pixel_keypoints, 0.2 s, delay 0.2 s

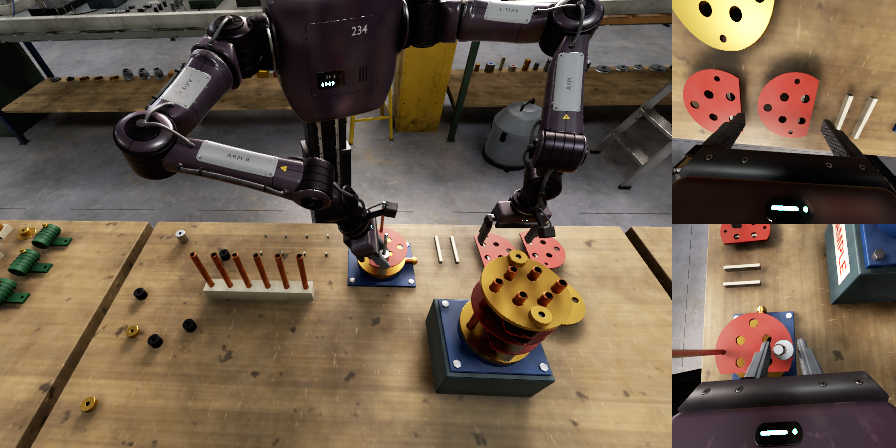R 113 77 770, 53 57 63, -1 74 -67, 38. L 440 37 837, 4 61 79, -100 0 5, 110. Base. Camera 736, -4 -67 -75

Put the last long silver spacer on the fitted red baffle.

R519501494542528498544561491 L686475500 B500500500
